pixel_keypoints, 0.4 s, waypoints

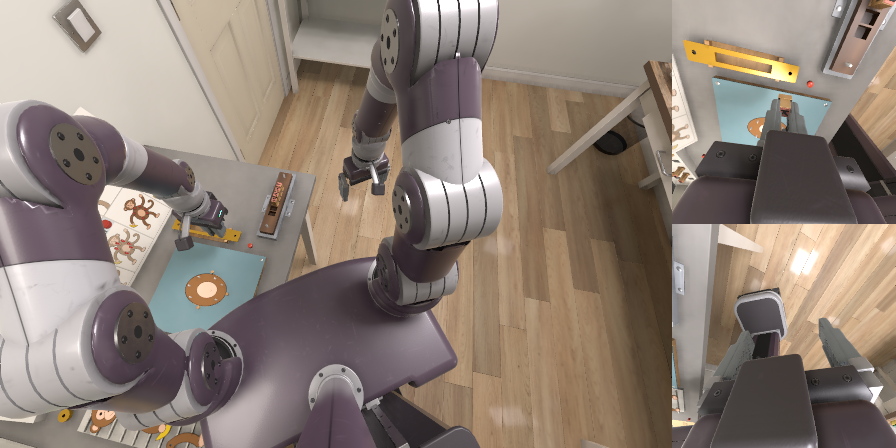R 69 -94 744, 0 42 91, 92 -37 17, 94. L -298 16 706, -1 43 90, 98 17 -6, 13. Base. Camera 762, 0 -42 -91

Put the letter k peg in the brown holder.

R529403500 L418421575433462565427460564 B500500500
